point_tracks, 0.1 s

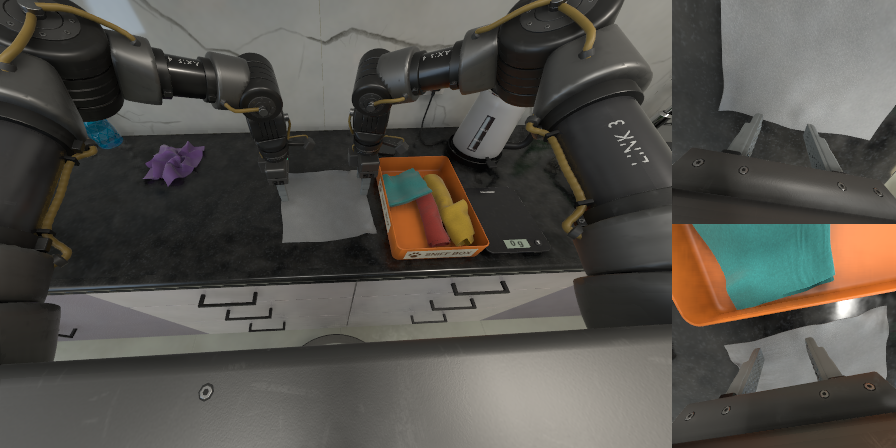R 77 -122 658, 0 55 83, 9 83 -55, 59. L -146 -102 645, 0 55 83, 9 83 -55, 58. Base. Head -3 56. Camera 521, 0 -56 -83
0: (365.9, 147.4, 0.558)
1: (359.1, 172.0, 0.680)
2: (363.3, 191.5, 0.637)
10: (274.8, 153.7, 0.545)
11: (283.8, 197.8, 0.624)
12: (284.6, 177.7, 0.667)
base: (0.000, 0.000, 0.000)
head: (-0.054, 0.979)

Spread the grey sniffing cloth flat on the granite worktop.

0: (369.6, 153.0, 0.550)
1: (362.1, 177.6, 0.670)
2: (366.5, 196.3, 0.630)
10: (271.2, 159.7, 0.535)
11: (280.8, 203.3, 0.614)
12: (281.6, 183.6, 0.655)
